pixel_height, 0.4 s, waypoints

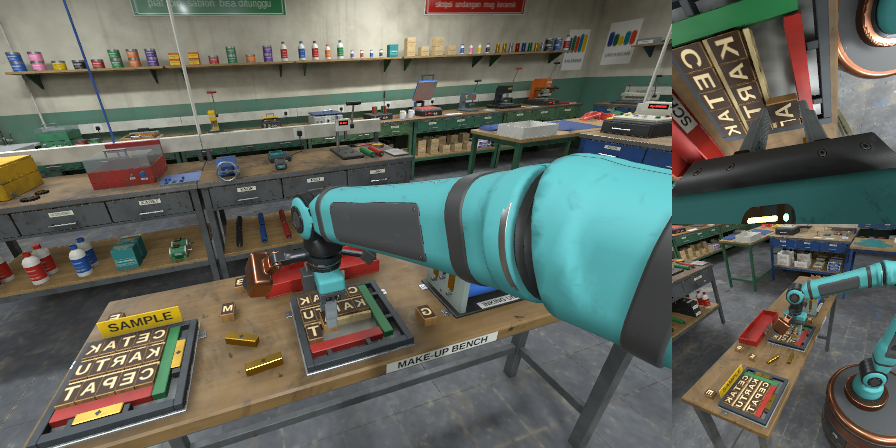R -37 431 479, 0 100 0, 28 0 -96, 41. Camera 498, -2 43 90, 100 5 0

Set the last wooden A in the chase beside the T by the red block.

R328317056500500500492
